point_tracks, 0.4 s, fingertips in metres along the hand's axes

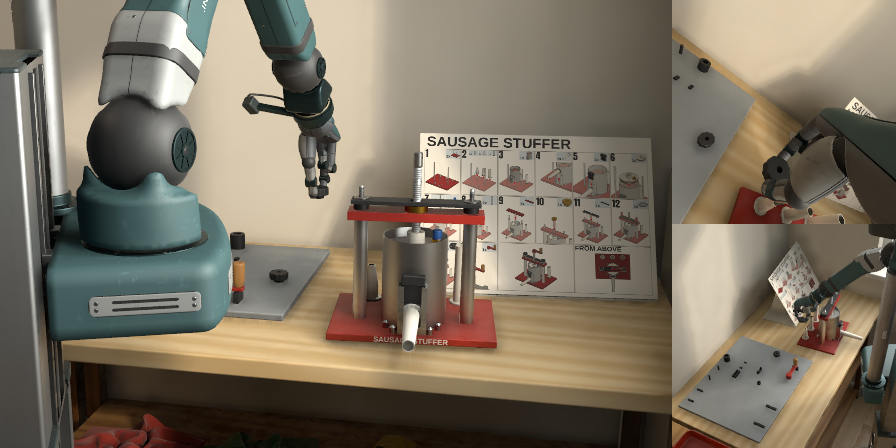R -29 -61 1566, -1 97 25, 37 -23 90, 15, tips 16 26 124, 15 67 125, 6 45 63. Base. Camera 1391, 1 -97 -25
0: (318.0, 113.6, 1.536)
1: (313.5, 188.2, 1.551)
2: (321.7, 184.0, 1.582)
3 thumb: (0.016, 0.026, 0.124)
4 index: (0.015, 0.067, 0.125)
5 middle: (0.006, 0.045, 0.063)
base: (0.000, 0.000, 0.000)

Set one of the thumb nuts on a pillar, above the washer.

0: (351.4, 78.4, 1.458)
1: (347.4, 156.4, 1.479)
2: (353.7, 154.5, 1.496)
3 thumb: (0.016, 0.040, 0.120)
4 index: (0.017, 0.053, 0.121)
